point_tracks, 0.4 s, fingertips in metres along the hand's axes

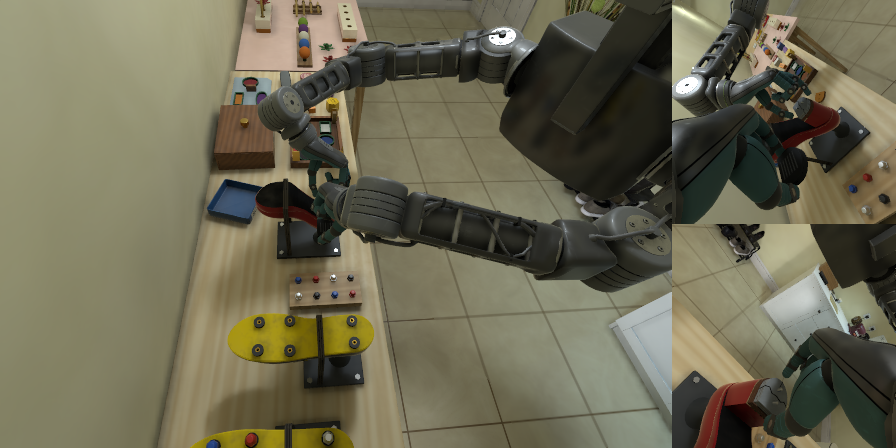R -15 -79 812, -2 86 51, 99 -4 10, 34, tips 15 13 124, 16 80 125, 6 43 74, -10 40 66. L -25 7 657, -44 56 70, 8 80 -59, 22, tips 13 -21 124, 15 -72 125, 6 -45 62, -11 -43 55. Base. Camera 804, 6 -60 -80
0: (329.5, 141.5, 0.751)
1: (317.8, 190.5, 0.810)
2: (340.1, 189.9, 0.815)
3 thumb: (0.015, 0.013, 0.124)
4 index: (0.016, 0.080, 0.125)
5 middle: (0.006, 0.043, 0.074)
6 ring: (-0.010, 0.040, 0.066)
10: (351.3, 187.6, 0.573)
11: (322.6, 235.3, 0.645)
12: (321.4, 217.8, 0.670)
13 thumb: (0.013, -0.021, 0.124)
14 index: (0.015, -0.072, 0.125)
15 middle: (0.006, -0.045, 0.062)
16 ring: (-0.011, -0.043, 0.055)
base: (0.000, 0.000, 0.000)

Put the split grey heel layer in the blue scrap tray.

0: (329.4, 144.9, 0.759)
1: (317.7, 193.2, 0.818)
2: (339.8, 192.6, 0.823)
4 index: (0.015, 0.080, 0.125)
5 middle: (0.006, 0.043, 0.075)
10: (351.4, 187.5, 0.573)
11: (322.5, 232.3, 0.649)
12: (321.7, 220.6, 0.666)
13 thumb: (0.016, -0.035, 0.121)
14 index: (0.017, -0.057, 0.122)
15 middle: (0.006, -0.045, 0.063)
16 ring: (-0.011, -0.043, 0.056)
